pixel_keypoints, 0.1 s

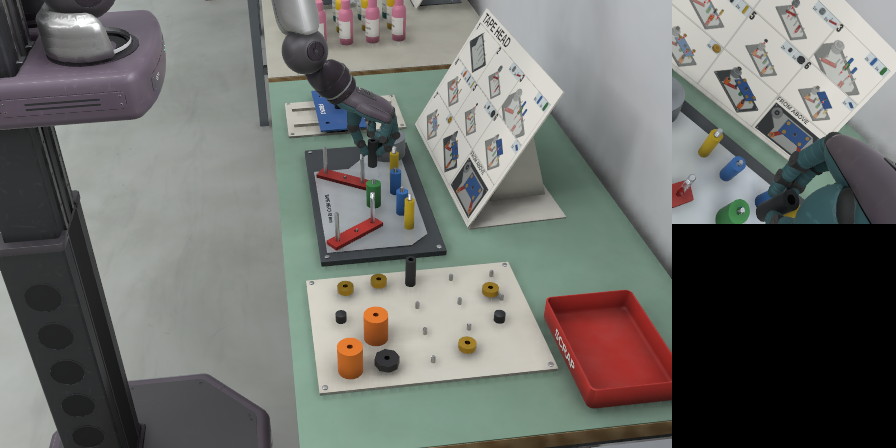R 65 -138 1422, 4 82 57, 98 -14 14, 9, tips 15 35 124, 24 59 125, 7 59 125, -10 43 56, -22 41 51. Base. Camera 845, -3 -82 -57

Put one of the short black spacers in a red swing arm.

R526276535522365533531363534t500509497i499495498m500495498r500500500l500500500 B500500500
